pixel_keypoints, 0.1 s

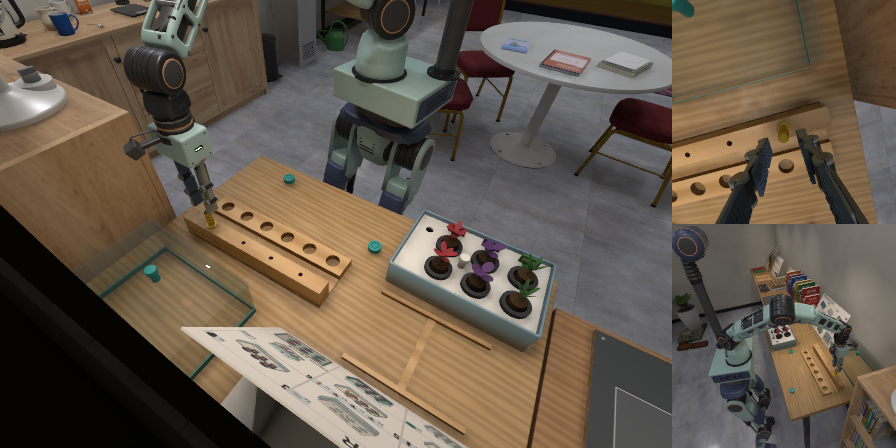R -294 -53 736, -2 69 72, -84 -41 36, 36. Camera 644, 3 -69 -73

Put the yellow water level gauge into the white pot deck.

R352398506377473505359459505
